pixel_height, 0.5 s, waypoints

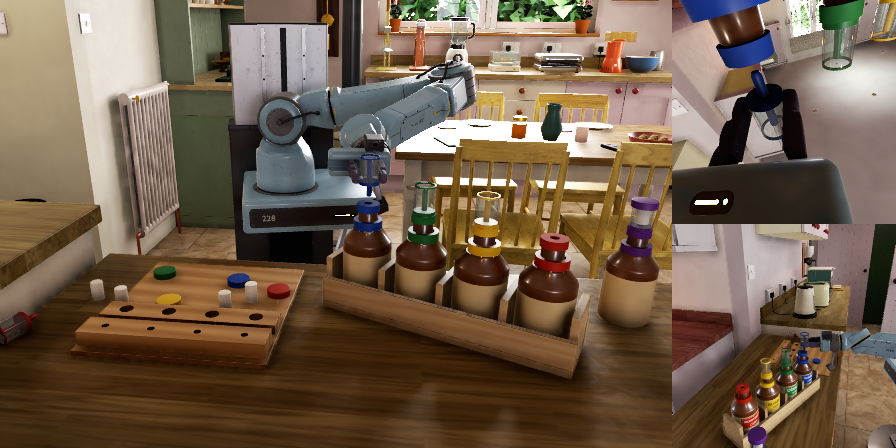R 70 245 886, 7 9 -99, 100 1 7, 32. Base. Camera 464, 0 35 94, 100 -1 0

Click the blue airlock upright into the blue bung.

R378179215500500501490 B500500500
